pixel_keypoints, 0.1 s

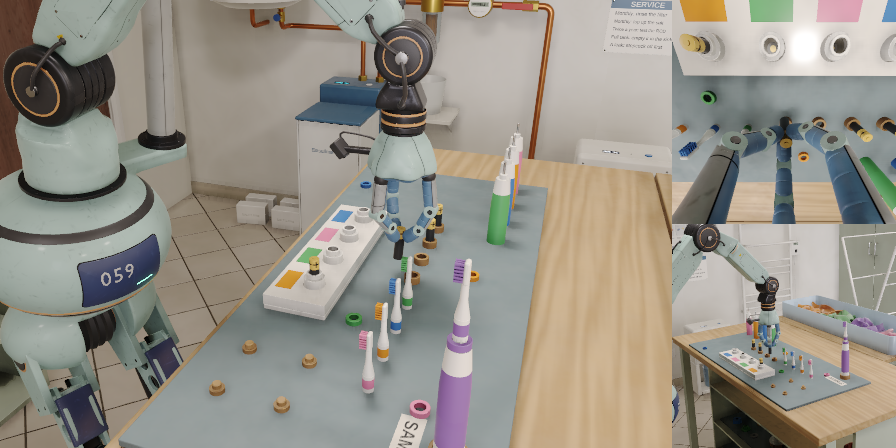R 90 10 893, 1 90 43, 76 -28 58, 7, tips 0 -9 145, 11 5 146, -11 7 146. Base. Camera 486, 0 -90 -43

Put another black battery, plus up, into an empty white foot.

R534373501523498498542487505t500520487i472484477m528484477
